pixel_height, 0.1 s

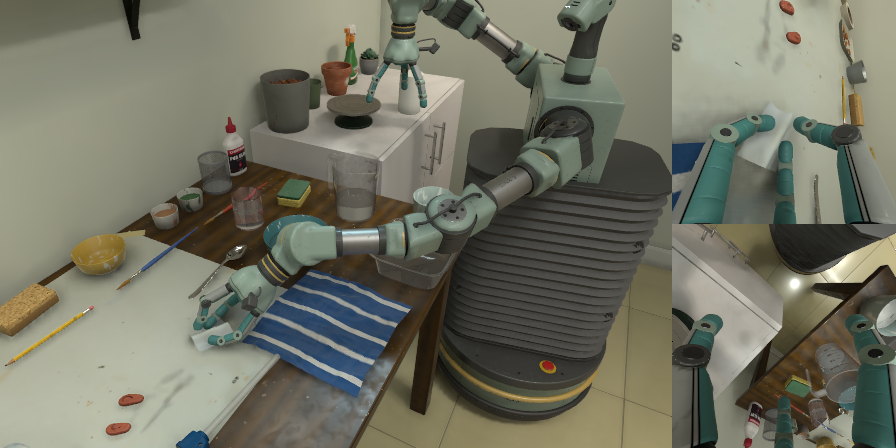R 164 436 1241, 0 100 0, -29 0 -96, 142, tips 0 -82 147, 71 41 147, -71 41 147. L -244 660 620, -75 57 -34, -52 -82 -23, 27, tips 0 21 147, 19 -9 147, -20 -9 146. Camera 679, -1 57 82, 100 1 0

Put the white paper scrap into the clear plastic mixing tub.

R398094243500500500500 L209328017500500500491t500494500i495500500m505500500
